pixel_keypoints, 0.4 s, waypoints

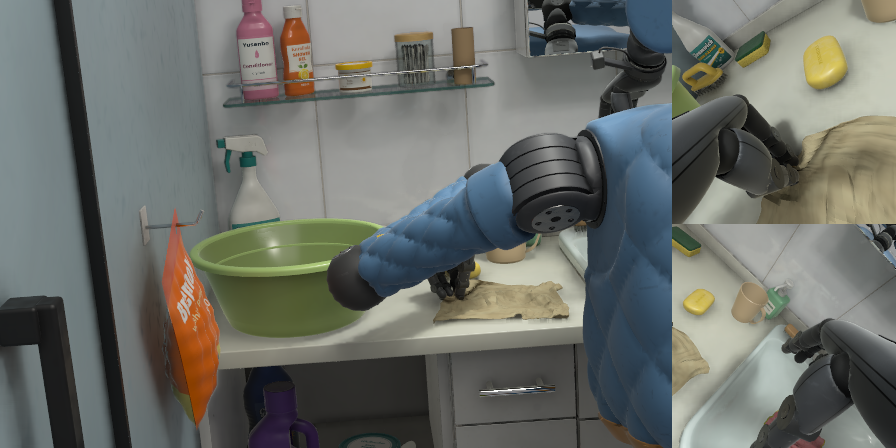R 461 -127 1769, 9 97 22, -12 -21 97, 96, tips 17 -13 122, 29 106 124, 6 107 125, -18 107 121. L 204 111 1870, 8 97 22, 58 13 -80, 0, tips 16 -36 124, 24 -50 125, 6 -49 125, -13 -48 121. Camera 567, -8 -97 -22

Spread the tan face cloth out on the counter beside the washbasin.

R780271500 L615478496623582496615579496t503478492i499513495m500507496r500500500
